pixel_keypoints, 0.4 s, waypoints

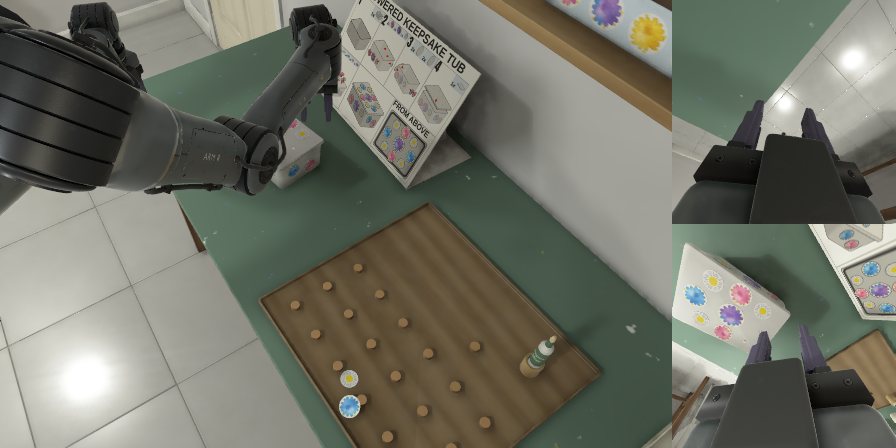R -43 -238 1117, 1 59 81, 100 0 -2, 42. L -451 -256 1147, 2 59 81, -48 72 -51, 56. Base. Camera 923, -1 -59 -81

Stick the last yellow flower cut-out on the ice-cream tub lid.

R476265500 L276258500 B486557407
